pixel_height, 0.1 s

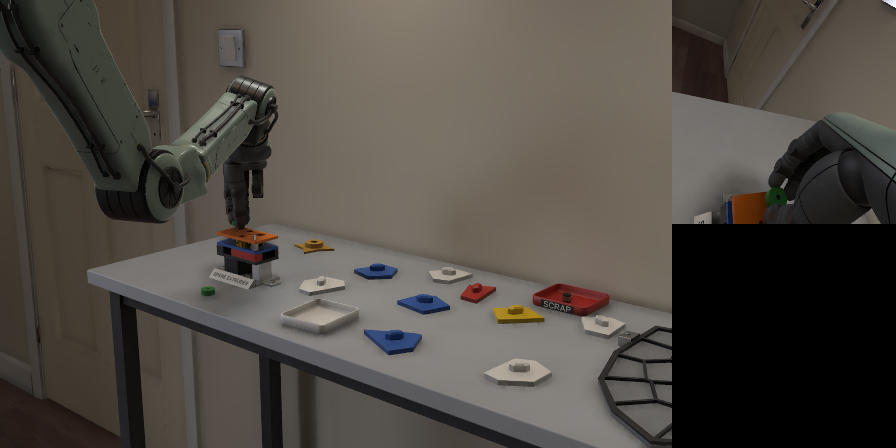R -186 393 1649, 0 100 0, -16 0 99, 16, tips 20 37 149, 31 73 150, 8 71 150, -14 51 68. Camera 499, 0 24 97, 100 1 0

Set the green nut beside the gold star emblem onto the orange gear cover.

R238216106500500500502t500499500i500501500m500501500r500499500
